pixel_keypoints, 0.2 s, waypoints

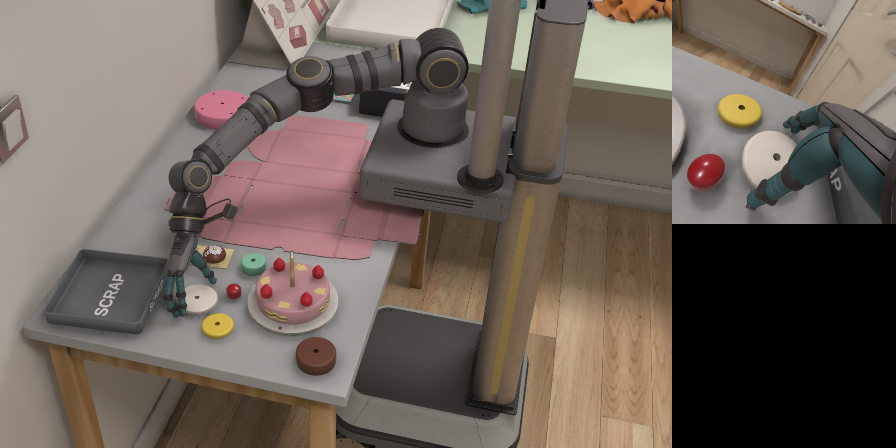R -256 130 1599, 28 84 46, -50 54 -68, 81, tips 12 -9 104, 18 88 105, 3 93 105. Base. Camera 1120, 1 -78 -62

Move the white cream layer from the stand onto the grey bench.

R346498485383558487351603489t500500500i500500500m500497500
